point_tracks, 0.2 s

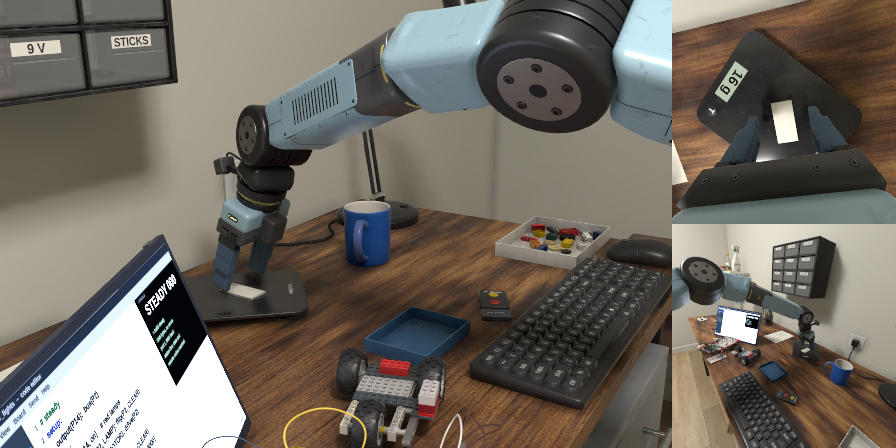R -141 70 1080, -27 84 47, 58 -25 78, 66. Camera 1180, -3 -96 -29
0: (257.1, 201.0, 1.023)
1: (218.9, 279.7, 1.046)
2: (258.8, 261.9, 1.113)

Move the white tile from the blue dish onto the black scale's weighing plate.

0: (267.8, 181.7, 1.000)
1: (225.5, 264.8, 1.016)
2: (273.0, 244.2, 1.096)
